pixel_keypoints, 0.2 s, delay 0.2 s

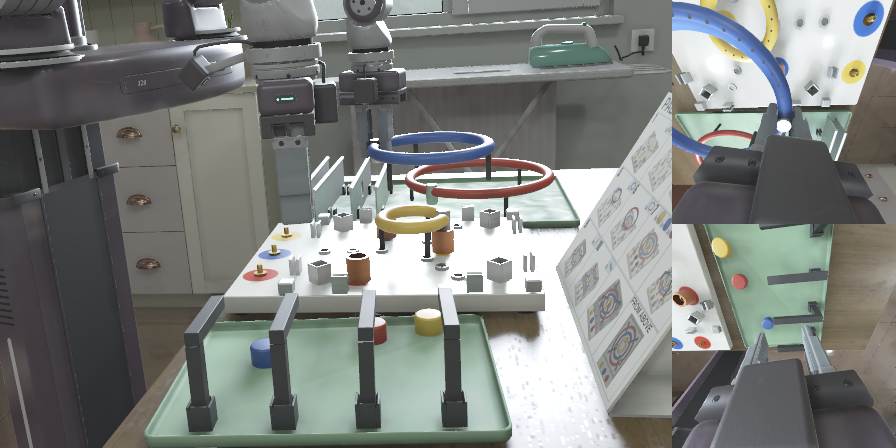R -38 -21 732, 7 96 28, 2 28 -96, 50. L 63 -118 1175, 7 96 28, -93 -4 36, 21. Base. Camera 383, -7 -96 -28

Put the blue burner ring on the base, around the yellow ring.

R450283500 L535274488534388488543391489 B500500500
